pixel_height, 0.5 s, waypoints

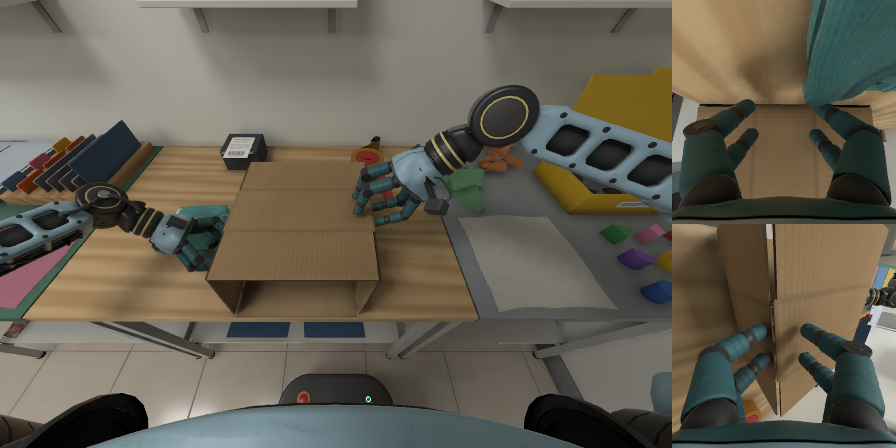R 61 306 282, -65 76 0, -76 -65 0, 34, tips 18 -25 131, 19 25 131, -19 25 131, -19 -25 131. L -266 455 281, 73 68 0, 0 0 100, 60, tips 18 38 131, 19 -38 131, -19 -38 131, -19 38 131. Base. Head 0 52. Camera 498, 0 78 62, 100 0 0

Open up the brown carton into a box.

R370207190500500500501t500500500i500500500m500500500r500501500 L222249043500500500501t500500500i500499500m500500500r500500500 B500500500
